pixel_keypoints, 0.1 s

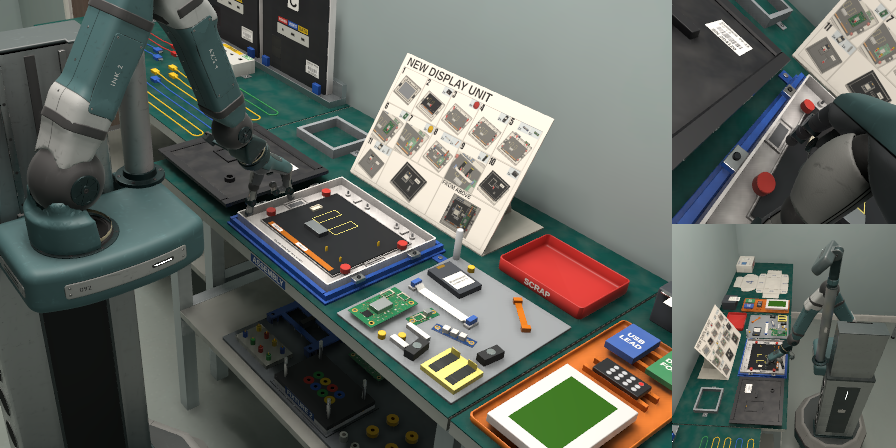R -135 -46 1662, -10 82 56, 75 -30 58, 63, tips 15 -6 124, 15 100 125, 6 44 71. Base. Camera 900, 4 -85 -53

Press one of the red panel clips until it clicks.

R431386493405473479439461489t500493498i500506499m500500502 B500500500
